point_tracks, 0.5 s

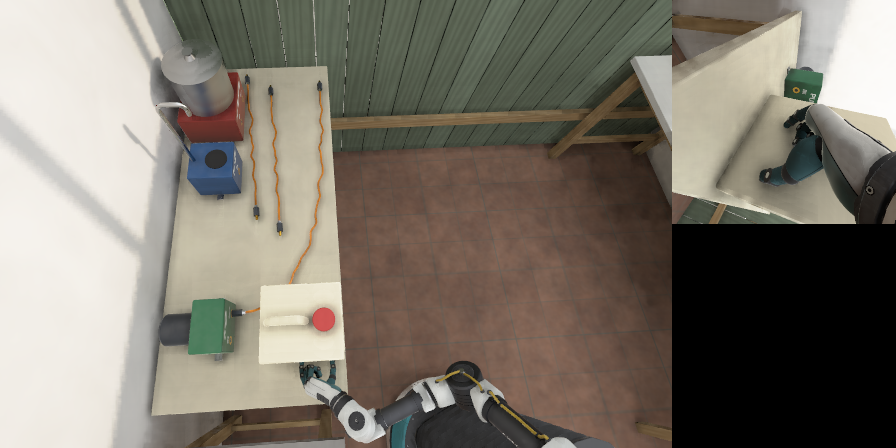R -60 432 1039, -9 -57 82, -100 7 -6, 55, tips 23 -1 124, 17 93 126, 6 44 72, -10 40 64, -21 39 58. Base. Camera 2021, 2 -36 -93
0: (317.6, 401.1, 0.941)
1: (327.8, 361.2, 1.042)
2: (303.7, 363.4, 1.037)
3: (0.023, -0.001, 0.124)
4: (0.017, 0.093, 0.126)
5: (0.006, 0.044, 0.072)
6: (-0.010, 0.040, 0.064)
7: (-0.021, 0.039, 0.058)
base: (0.000, 0.000, 0.000)

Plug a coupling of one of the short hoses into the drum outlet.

0: (326.5, 376.7, 0.967)
1: (329.7, 338.7, 1.066)
2: (309.1, 344.0, 1.059)
3: (0.015, 0.004, 0.125)
4: (0.015, 0.090, 0.126)
5: (0.006, 0.044, 0.068)
6: (-0.010, 0.040, 0.060)
7: (-0.021, 0.040, 0.054)
